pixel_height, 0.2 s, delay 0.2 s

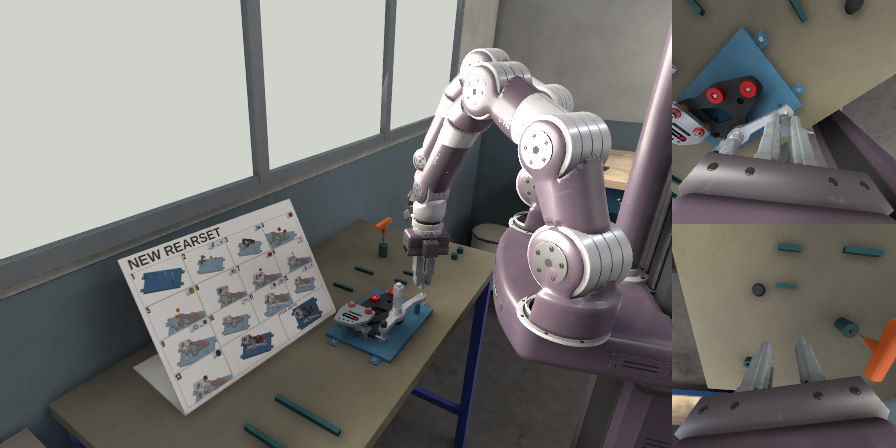R 253 522 1155, 0 100 0, -95 0 31, 33. L 207 523 899, -1 100 0, 99 1 11, 15. Base. Camera 623, 0 39 92, 100 0 0

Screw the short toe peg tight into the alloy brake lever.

R421233100 L422279096500499500486 B500500500
